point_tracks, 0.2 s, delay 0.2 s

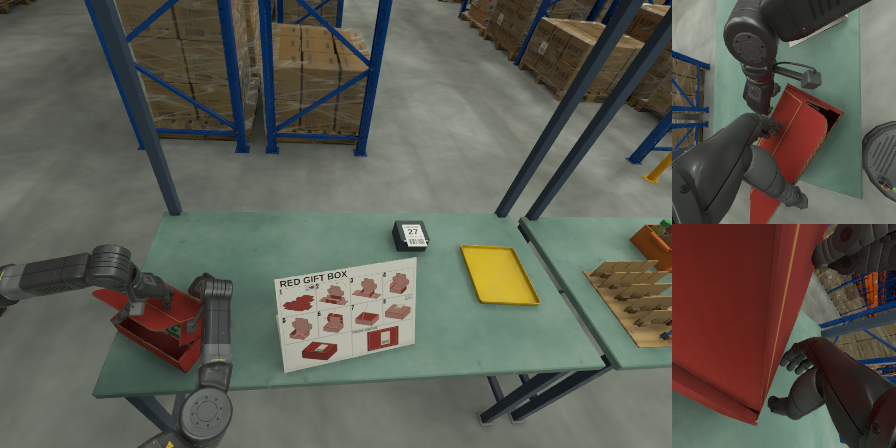R -395 236 1046, 7 45 89, -89 -38 25, 49, tips 15 15 125, 21 79 125, 4 79 125, -12 80 122, -27 82 109. L -489 225 843, -51 72 47, -58 11 -81, 96, tips 15 12 123, 21 -108 123, 4 -107 125, -12 -107 122, -27 -104 103. Base. Camera 1014, 9 -70 -71
0: (193.2, 287.2, 0.939)
1: (219.0, 302.4, 1.037)
2: (201.5, 292.9, 1.055)
3: (0.015, 0.015, 0.125)
4: (0.021, 0.079, 0.125)
5: (0.004, 0.079, 0.125)
6: (-0.012, 0.080, 0.122)
7: (-0.027, 0.082, 0.109)
10: (154.8, 281.2, 0.787)
11: (117.7, 319.2, 0.797)
12: (165.6, 304.2, 0.890)
13: (0.015, 0.012, 0.123)
14: (0.021, -0.108, 0.123)
15: (0.004, -0.107, 0.125)
16: (-0.012, -0.107, 0.122)
17: (-0.027, -0.104, 0.103)
base: (0.000, 0.000, 0.000)

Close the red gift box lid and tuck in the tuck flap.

0: (190.3, 289.1, 0.935)
1: (216.5, 304.6, 1.032)
2: (199.4, 294.6, 1.051)
4: (0.021, 0.080, 0.126)
5: (0.004, 0.079, 0.126)
10: (152.7, 280.1, 0.786)
11: (114.8, 316.9, 0.797)
12: (163.6, 303.2, 0.889)
17: (-0.028, -0.105, 0.102)
